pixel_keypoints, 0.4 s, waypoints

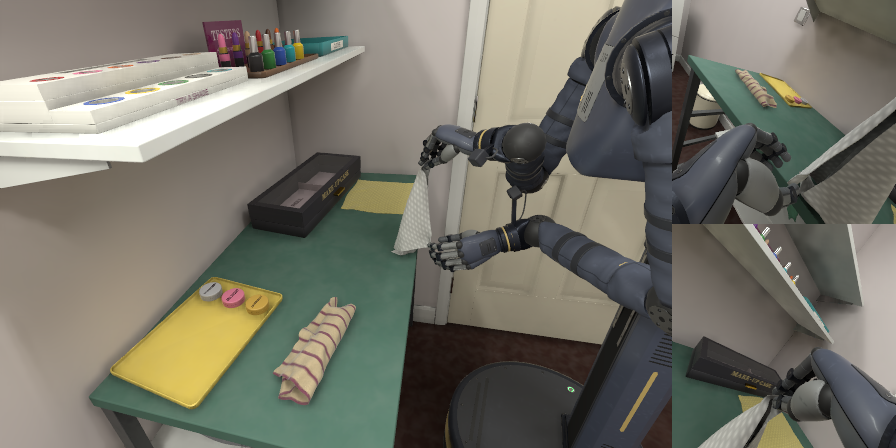R 212 -146 841, -37 44 82, -53 -82 20, 0, tips 15 40 126, 22 52 126, 5 51 126, -13 47 122, -27 49 109. L 253 49 886, -63 3 77, 70 -39 59, 30, tips 15 -24 124, 21 -69 125, 4 -69 126, -13 -70 122, -27 -72 109. Base. Camera 1021, -6 -86 -50

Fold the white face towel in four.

R622356500t503530486i498482492m500492496l500500500 L636530514598523513586537508t500501500i500500500m500500500r500500500l500500500 B500500500
